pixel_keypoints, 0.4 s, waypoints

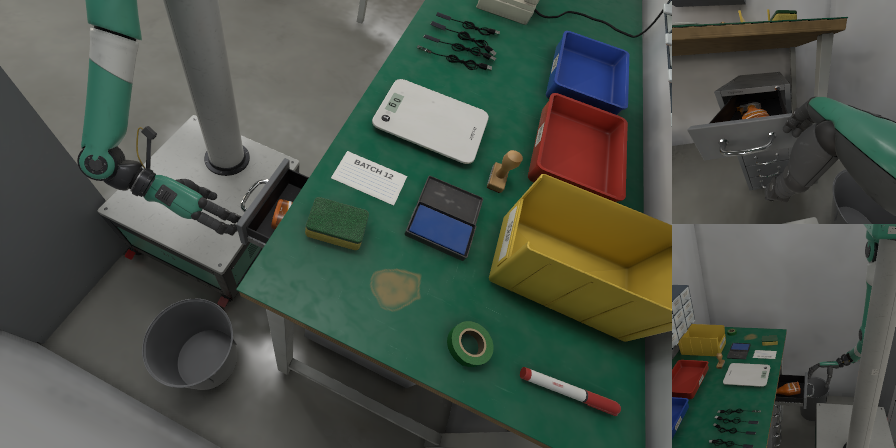R -279 -38 894, 49 17 86, 66 57 -49, 99, tips 22 -2 154, 30 116 155, 6 118 154. Camera 1339, 11 -50 -86

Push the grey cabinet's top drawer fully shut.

R380482487406477490433520483t500499499i501507499m500500500
